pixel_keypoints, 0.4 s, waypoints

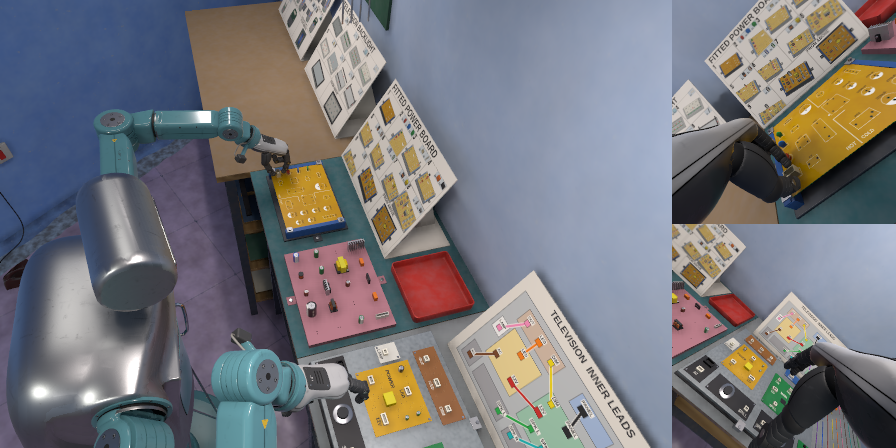R -22 287 799, -3 65 76, 96 -19 20, 96, tips 15 -12 123, 21 106 124, 4 106 125. L -170 -157 1457, 2 63 77, -94 28 -20, 7, tips 15 -31 124, 15 -62 126, 7 -44 67. Base. Camera 1916, 3 -65 -76

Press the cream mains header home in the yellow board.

R487716500 L437367492438415492446413492t500500500i500499500m500500506 B500500500
